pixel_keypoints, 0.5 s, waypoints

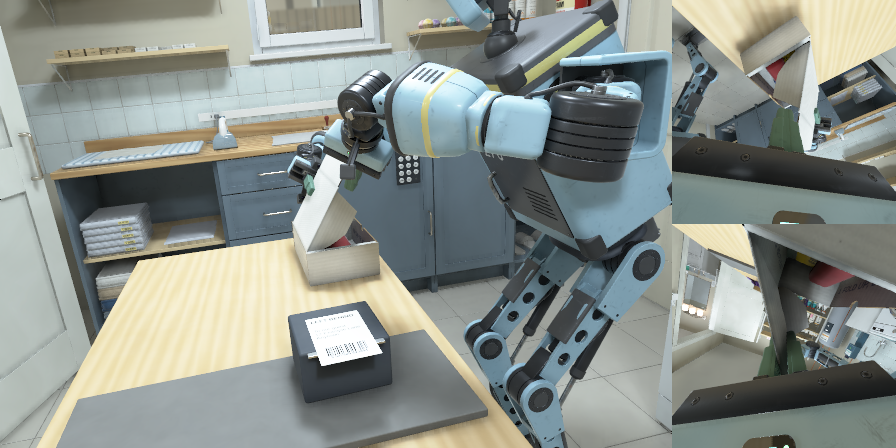R -49 -75 1112, 12 48 -87, 86 39 33, 10. L 29 -78 902, -9 53 84, -87 -46 19, 0. Base. Camera 1220, -9 -95 -31

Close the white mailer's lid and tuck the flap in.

R483432510482456509489464507 L526321599515400566520407558 B500500500
